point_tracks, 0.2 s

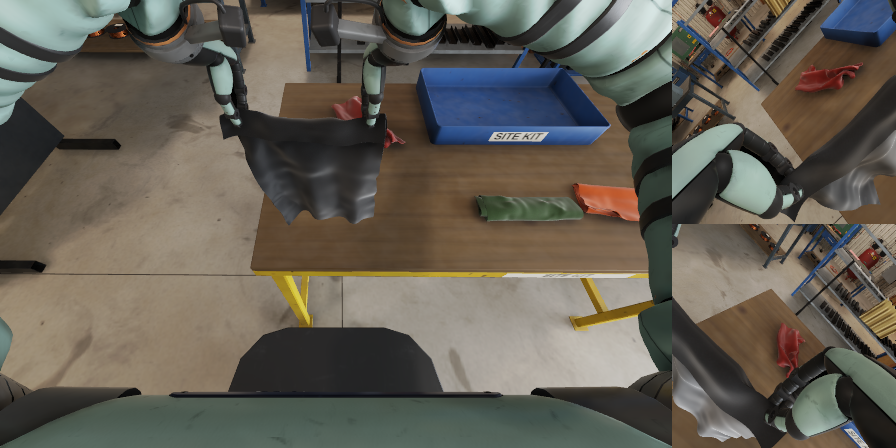R 48 -150 360, -4 63 77, -2 -77 63, 0, tips 13 32 104, 17 44 105, 4 45 105. L -137 -150 360, 3 63 78, -2 78 -63, 1, tips 13 -32 103, 17 -45 104, 4 -46 105. Base. Head 0 55. Camera 556, 0 -52 -86
0: (385.6, 5.2, 0.267)
1: (370.1, 119.3, 0.354)
2: (368.6, 112.0, 0.366)
3: (0.013, 0.032, 0.104)
4: (0.017, 0.044, 0.105)
5: (0.004, 0.045, 0.105)
10: (199.1, 5.3, 0.267)
11: (235.0, 119.5, 0.353)
12: (238.9, 111.8, 0.367)
13: (0.013, -0.032, 0.103)
14: (0.017, -0.045, 0.104)
15: (0.004, -0.046, 0.105)
base: (0.000, 0.000, 0.000)
head: (0.000, 0.959)

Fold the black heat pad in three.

0: (385.2, 17.3, 0.266)
1: (370.3, 130.2, 0.350)
2: (368.6, 122.9, 0.363)
3: (0.014, 0.046, 0.099)
4: (0.017, 0.036, 0.102)
5: (0.004, 0.041, 0.103)
10: (198.8, 17.9, 0.265)
11: (234.2, 130.7, 0.349)
12: (238.2, 123.4, 0.362)
13: (0.014, -0.043, 0.099)
14: (0.017, -0.038, 0.101)
15: (0.004, -0.043, 0.103)
